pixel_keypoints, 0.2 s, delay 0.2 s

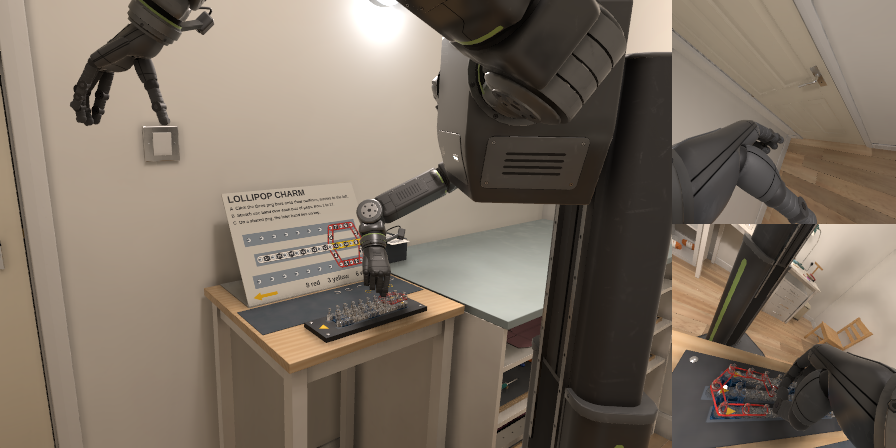R 108 173 1097, -1 97 23, 9 23 -97, 0, tips 14 35 91, 16 44 93, 6 38 53, -8 36 47, -18 35 43. L -281 -144 619, -1 97 23, 100 3 -7, 81, tips 13 10 103, 18 -89 104, 3 -89 105, -11 -90 102, -24 -88 86. Base. Camera 466, 1 -97 -23

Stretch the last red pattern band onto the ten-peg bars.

R547534504545604504547608504t501507496i501492495m500499501r500500500l500500500 L284198500 B500500500
